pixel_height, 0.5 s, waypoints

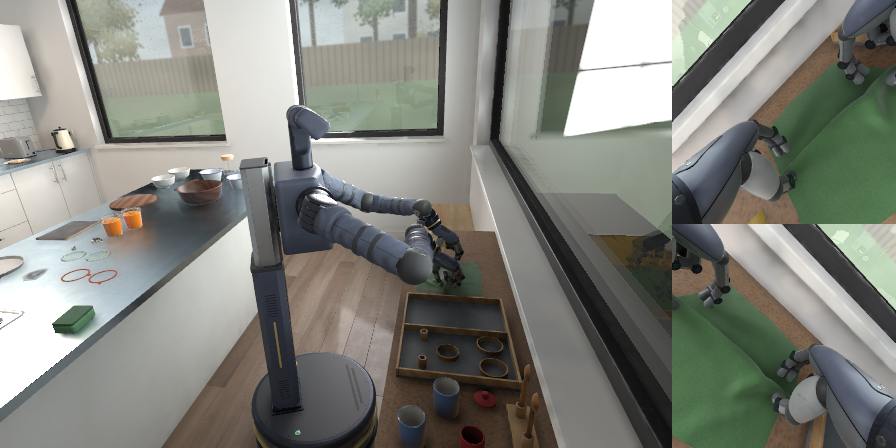R 335 743 1234, 0 100 0, 100 0 -10, 26, tips 16 32 122, 23 72 125, 6 74 124, -9 40 63, -21 39 56. L 386 744 1416, 1 100 0, -90 1 43, 29, tips 16 -30 123, 23 -73 124, 6 -74 124, -10 -40 63, -21 -39 57. Base. Camera 768, -2 37 93, 100 7 0

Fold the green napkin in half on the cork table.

R445283023500500500535t499477502i501513500m501512501r499500503l500500501 L447258025500500501534t499522502i501487501m500489501r500500503l500500503 B500500500
